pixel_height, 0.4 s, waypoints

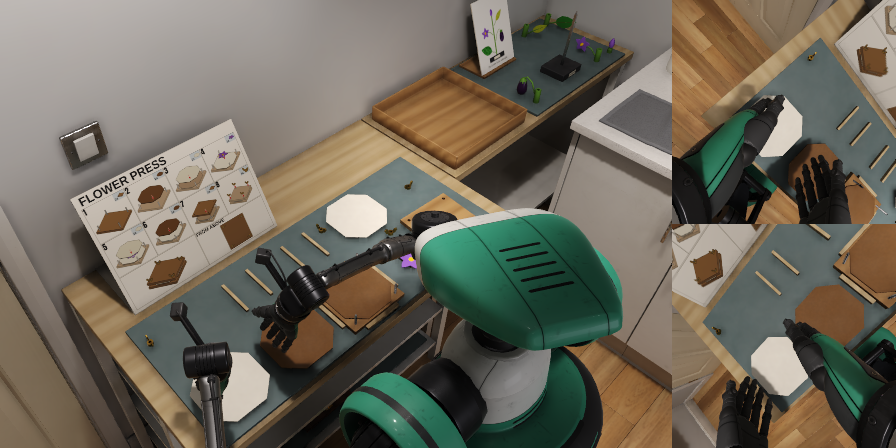R -183 1038 687, -72 56 -41, 18 72 67, 29, tips 55 104 74, 27 143 97, 5 153 102, -17 142 101, -40 121 88. L -199 1041 674, 46 56 69, 68 -72 14, 30, tips 56 -104 74, 27 -143 97, 5 -153 102, -18 -145 98, -39 -120 88. Base. Camera 1173, 0 71 70, 100 0 0

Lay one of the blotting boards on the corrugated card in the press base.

R232360114501500500500t500500500i500500500m500500500r499503496l500502497 L224366110499500501499t500500500i500500500m500500500r500500500l499498497
